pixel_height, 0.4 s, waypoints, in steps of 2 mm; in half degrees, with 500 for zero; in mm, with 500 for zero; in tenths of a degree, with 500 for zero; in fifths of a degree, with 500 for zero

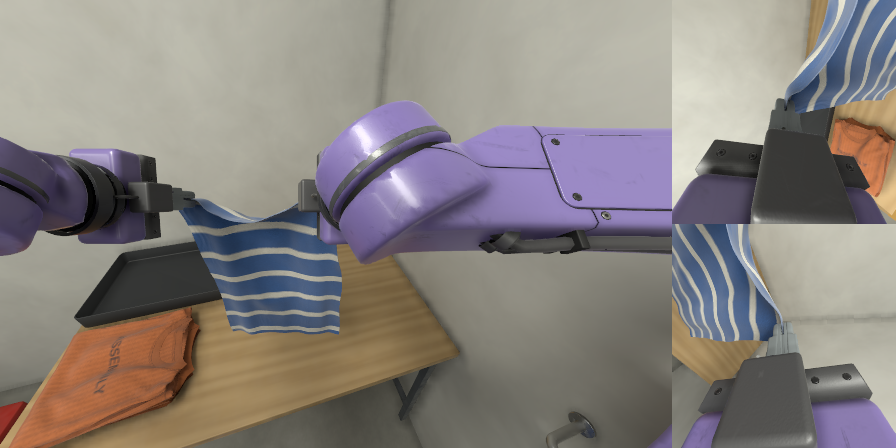R -17 162 295, -25 49 84, 1 -86 50, 2. L -236 166 302, 1 50 87, 0 87 -50, 2. Base. Head -10 35. Camera 1564, 0 58 82, 100 0 0

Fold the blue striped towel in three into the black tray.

R325198702500500500502 L181198699500500500501 B514500536
